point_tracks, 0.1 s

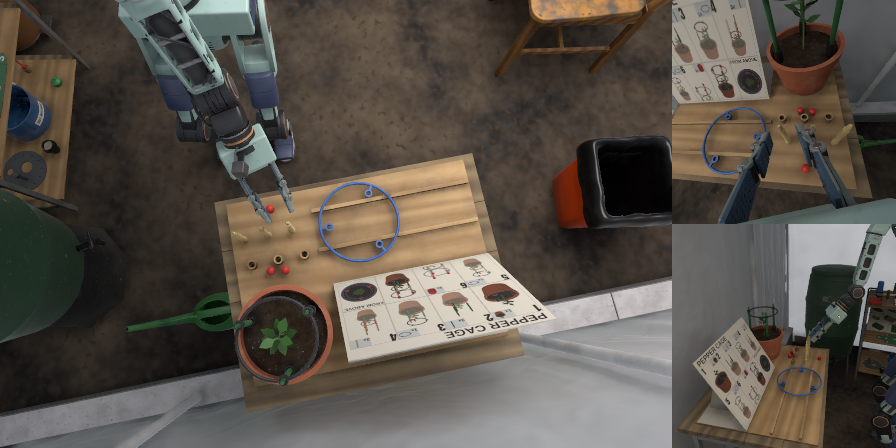R -130 -35 952, 29 69 66, -90 44 -7, 42. Base. Camera 1097, 0 -17 -99
0: (252.1, 163.3, 0.873)
1: (288.1, 200.4, 0.954)
2: (262.1, 213.0, 0.950)
base: (0.000, 0.000, 0.000)

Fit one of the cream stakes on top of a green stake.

0: (256.7, 164.8, 0.891)
1: (291.7, 200.8, 0.973)
2: (266.2, 213.2, 0.969)
